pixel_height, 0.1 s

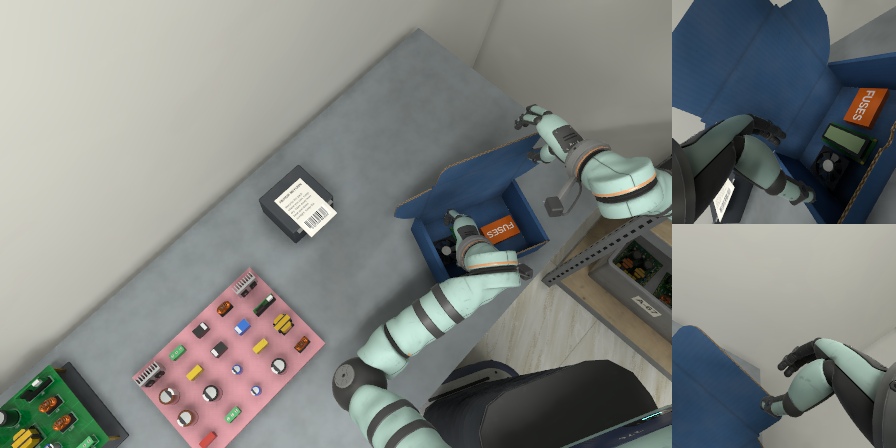R 313 761 418, -14 92 36, -35 -38 86, 41, tips 13 13 105, 18 66 106, 3 66 106. L 232 972 308, -8 100 4, 13 5 -99, 71, tips 13 3 104, 18 -81 105, 3 -81 105. Base. Camera 1096, 0 94 33, 100 0 0

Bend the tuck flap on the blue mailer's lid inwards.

R517130334505500502501t500500500i500500500m500500500 L455247123503525508499t500499500i500500500m500500500 B500500500
